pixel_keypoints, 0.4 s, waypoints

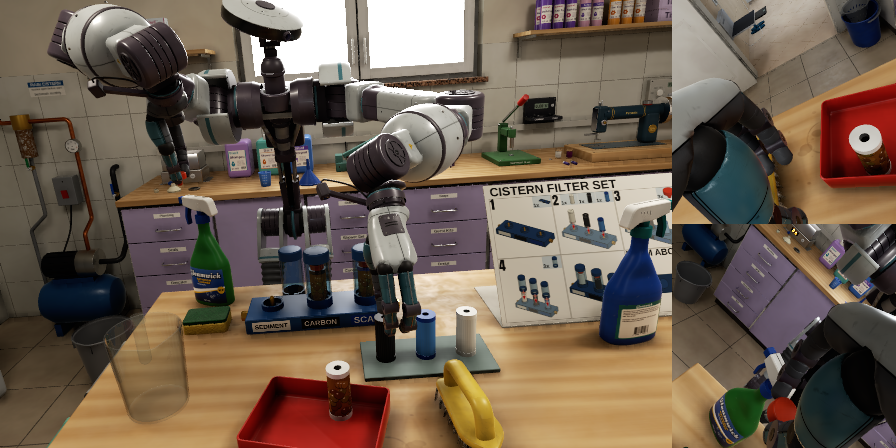R -322 -106 950, 12 91 39, -27 -35 90, 21, tips 22 34 153, 30 76 154, 6 76 155. L 85 144 758, 6 95 29, -19 -28 94, 46, tips 21 -25 153, 30 -91 155, 5 -91 154. Base. Camera 522, -7 -95 -31

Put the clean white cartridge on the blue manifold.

R325331500340422507341417493t501508498i500493498m500498499 L606504567593591563618615568t500500500i500500500m500500500 B500500500
